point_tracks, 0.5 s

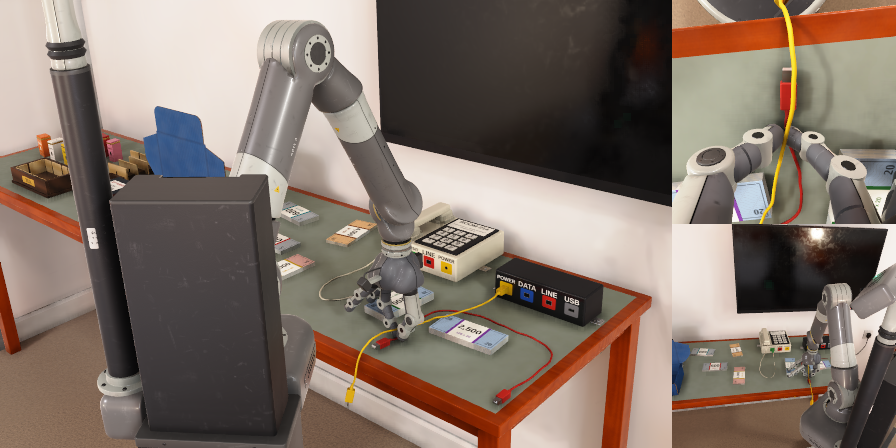R 130 216 1703, 5 92 40, -61 -28 74, 0, tips 0 -12 177, 30 124 157, 0 7 180, -30 125 157. Base. Camera 905, -5 -92 -40
0: (396.4, 275.5, 1.655)
1: (400.9, 329.1, 1.695)
2: (394.5, 325.5, 1.710)
3: (0.000, -0.012, 0.177)
4: (0.030, 0.124, 0.157)
5: (0.000, 0.007, 0.180)
6: (-0.030, 0.125, 0.157)
base: (0.000, 0.000, 0.000)

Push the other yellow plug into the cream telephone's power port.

0: (393.3, 258.0, 1.643)
1: (398.0, 312.4, 1.683)
2: (391.5, 308.7, 1.699)
3: (0.000, 0.011, 0.166)
4: (0.030, 0.117, 0.163)
5: (0.000, -0.027, 0.160)
6: (-0.030, 0.118, 0.163)
